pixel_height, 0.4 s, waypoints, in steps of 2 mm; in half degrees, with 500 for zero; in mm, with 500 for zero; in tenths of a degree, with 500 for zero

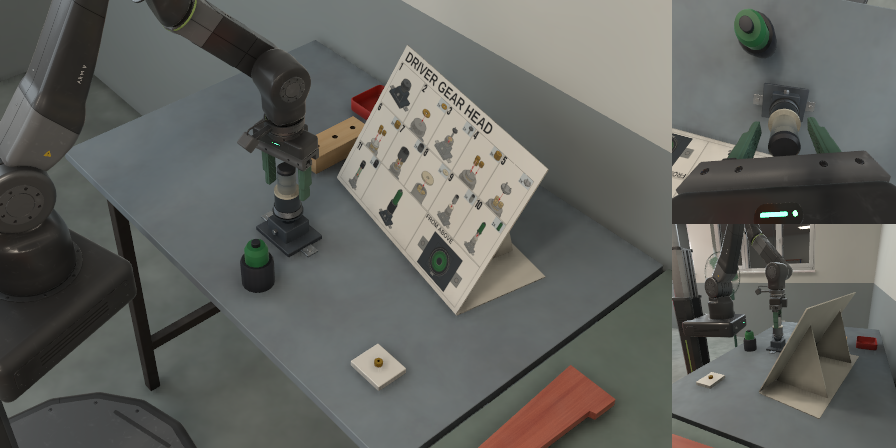R -86 1121 1339, 0 100 0, -80 0 60, 66. Base. Camera 2022, 0 67 74, 100 0 0

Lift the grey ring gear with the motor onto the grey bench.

R287194438500500500500 B500500500
